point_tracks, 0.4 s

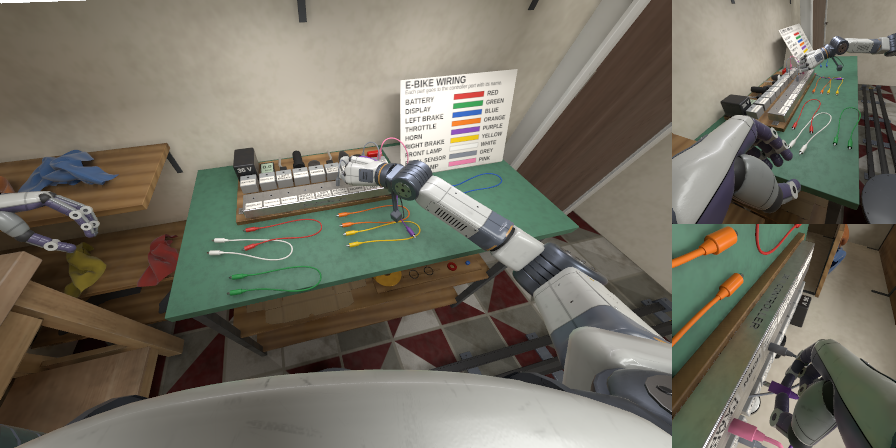R 56 -165 692, -8 -44 89, -100 7 -5, 0, tips 19 35 106, 19 56 107, 6 45 63, -10 43 56, -22 41 51. L -495 28 429, 50 69 52, -61 71 -36, 24, tips 15 -28 124, 21 -66 125, 4 -66 125, -12 -67 122, -27 -69 109. Base. Camera 538, 0 -61 -79
0: (360.0, 179.9, 0.585)
1: (356.4, 169.4, 0.693)
2: (349.8, 169.7, 0.692)
3: (0.019, 0.035, 0.106)
4: (0.019, 0.056, 0.107)
5: (0.006, 0.045, 0.063)
6: (-0.010, 0.043, 0.056)
7: (-0.022, 0.041, 0.051)
10: (-4.5, 189.2, 0.366)
11: (64.6, 246.0, 0.421)
12: (87.9, 229.3, 0.437)
13: (0.015, -0.028, 0.124)
14: (0.021, -0.066, 0.125)
15: (0.004, -0.066, 0.125)
16: (-0.012, -0.067, 0.122)
17: (-0.027, -0.069, 0.109)
base: (0.000, 0.000, 0.000)

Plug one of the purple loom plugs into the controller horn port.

0: (359.6, 179.9, 0.587)
1: (356.1, 169.4, 0.695)
2: (349.6, 169.8, 0.693)
3: (0.019, 0.043, 0.102)
4: (0.021, 0.047, 0.102)
5: (0.006, 0.046, 0.062)
6: (-0.011, 0.044, 0.055)
7: (-0.022, 0.042, 0.050)
10: (-4.6, 189.3, 0.366)
11: (64.7, 246.0, 0.421)
12: (87.8, 229.4, 0.436)
